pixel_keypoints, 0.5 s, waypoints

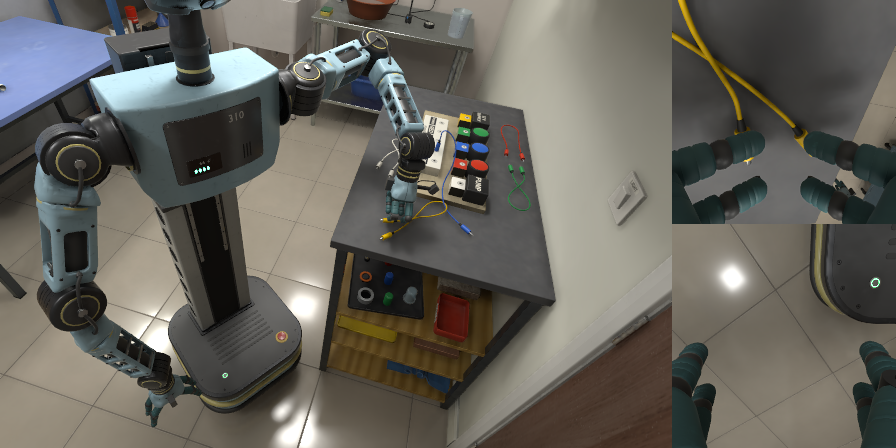R -464 510 1070, -9 69 72, 76 -41 50, 112, tips 19 -66 131, 19 66 131, -19 66 131, -19 -66 131. L 162 -10 1039, -16 82 54, -1 55 -84, 23, tips 19 20 109, 19 -20 109, -19 -19 109, -19 19 109. Base. Camera 1612, 9 -69 -72

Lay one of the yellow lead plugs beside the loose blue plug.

R329740500315786500360742500t500500500i500500500m500500500r500500500 L571435503563494524560474522t500500500i500500500m500499500r500500500 B500500500
